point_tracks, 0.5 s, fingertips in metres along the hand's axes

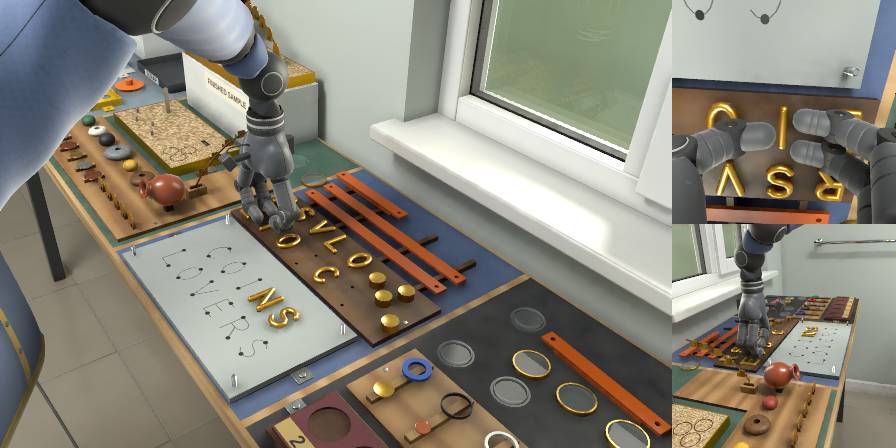R -114 -3 1120, -2 84 54, -58 -45 68, 13, tips 0 -19 158, 15 17 160, -15 17 160. Base. Camera 623, 2 -84 -55
0: (266.3, 159.6, 1.055)
1: (274.2, 225.6, 1.109)
2: (264.4, 217.1, 1.132)
3 thumb: (0.000, -0.019, 0.158)
4 index: (0.015, 0.017, 0.160)
5 middle: (-0.015, 0.017, 0.160)
base: (0.000, 0.000, 0.000)

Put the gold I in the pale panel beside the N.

0: (266.4, 164.5, 1.060)
1: (274.4, 230.0, 1.113)
2: (264.4, 221.3, 1.136)
